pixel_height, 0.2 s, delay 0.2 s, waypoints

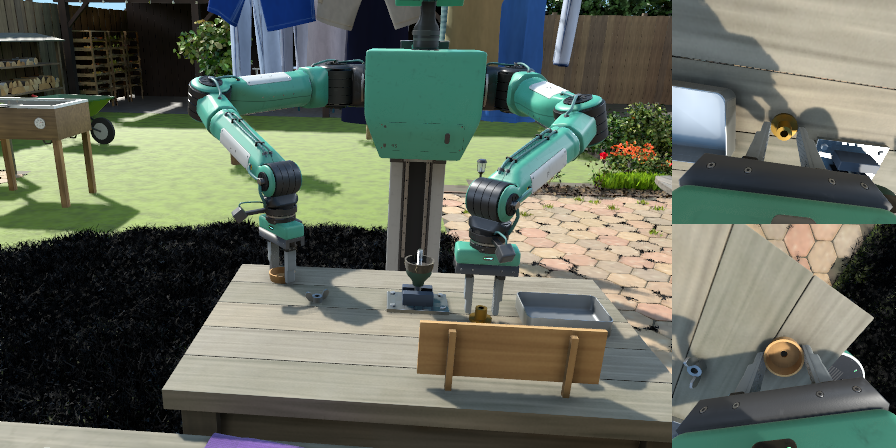R -112 491 1144, 0 100 0, -60 1 80, 53. L 279 479 963, 0 100 0, -99 0 13, 38. Camera 508, 0 31 95, 100 -1 0

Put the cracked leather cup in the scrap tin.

R281271017500500501495 L478278083500500501540
